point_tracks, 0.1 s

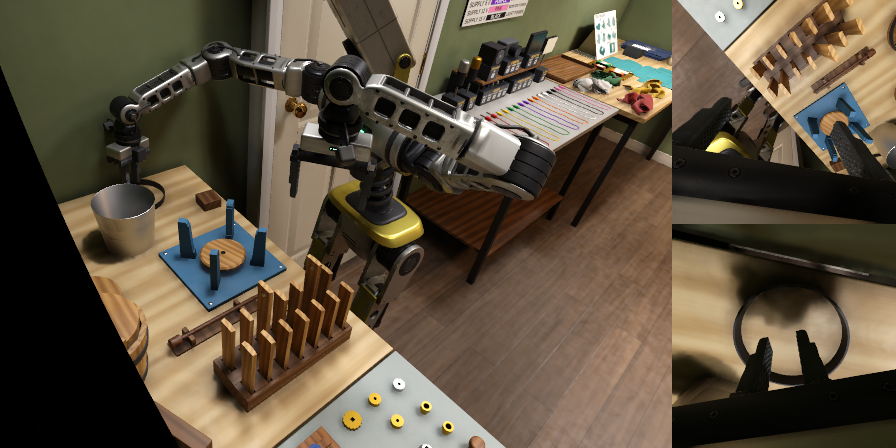R -577 -121 1320, -18 82 55, 36 -47 81, 28. L -14 -49 816, -14 77 63, -98 -19 1, 110. Base. Camera 864, 14 -77 -62
0: (127.0, 140.9, 1.254)
1: (123.7, 183.2, 1.300)
2: (135.8, 176.5, 1.339)
10: (337.2, 133.5, 0.741)
11: (290.6, 187.6, 0.817)
12: (363.9, 201.6, 0.816)
base: (0.000, 0.000, 0.000)

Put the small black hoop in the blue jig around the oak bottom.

0: (130.4, 143.5, 1.239)
1: (131.5, 186.4, 1.290)
2: (138.5, 177.6, 1.329)
10: (337.3, 133.5, 0.741)
11: (290.7, 187.7, 0.816)
12: (364.0, 201.6, 0.816)
